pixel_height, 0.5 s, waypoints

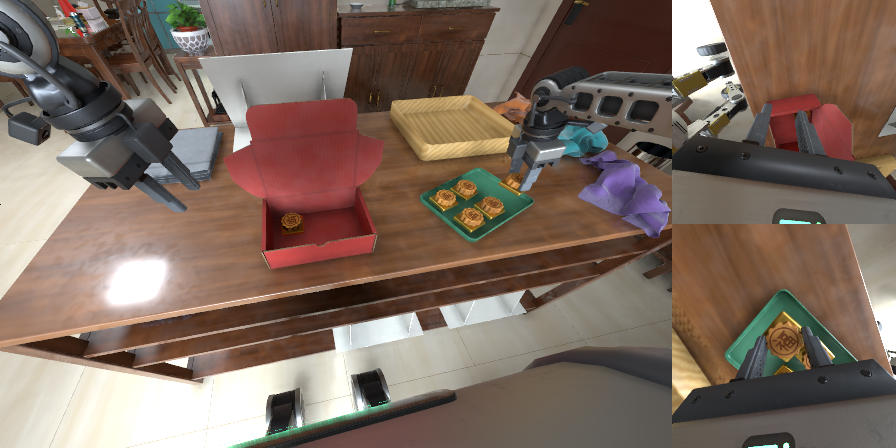R 463 361 449, 26 96 -1, -5 0 -100, 48. L -241 242 263, 15 98 12, 16 -14 98, 34. Base. Head -12 50. Camera 438, 0 77 64, 100 0 0

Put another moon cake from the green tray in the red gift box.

R486173124500476501494 L182193196 B500500500 E501500
